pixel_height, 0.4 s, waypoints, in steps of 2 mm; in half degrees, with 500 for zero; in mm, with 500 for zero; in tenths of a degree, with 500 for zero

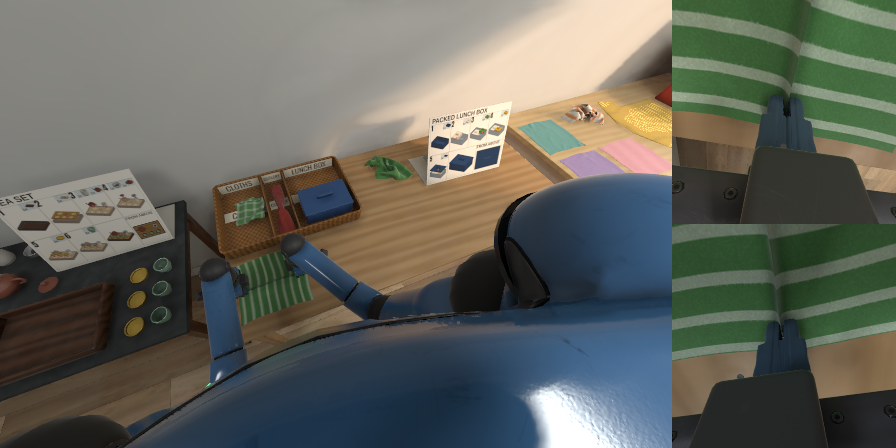R -129 824 293, 0 100 0, -36 0 93, 2. L -339 824 216, 0 100 1, 36 1 -93, 4. Base. Camera 1597, 0 85 52, 100 0 0

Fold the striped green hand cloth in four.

R301270387500500500498 L242290387500500500496 B500500500
